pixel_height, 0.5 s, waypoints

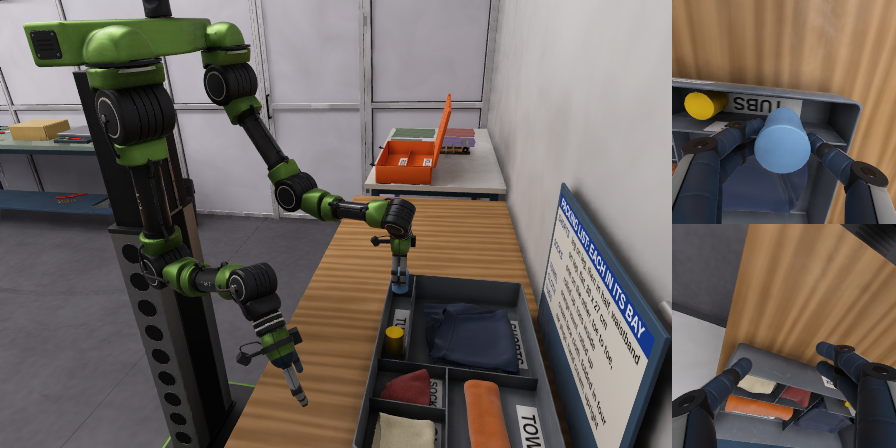R -111 678 676, 25 97 8, -29 0 96, 69, tips 0 -44 145, 12 42 147, -12 43 147. L 157 691 1097, 0 100 0, 22 0 97, 41, tips 0 29 145, 12 -29 147, -12 -29 147. Base. Camera 849, -2 42 91, 100 5 0

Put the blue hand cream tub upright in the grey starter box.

R297382172500500500501t500500500i500500500m500500500 L399288113500500500485t500495499i500504499m500504499 B500500500
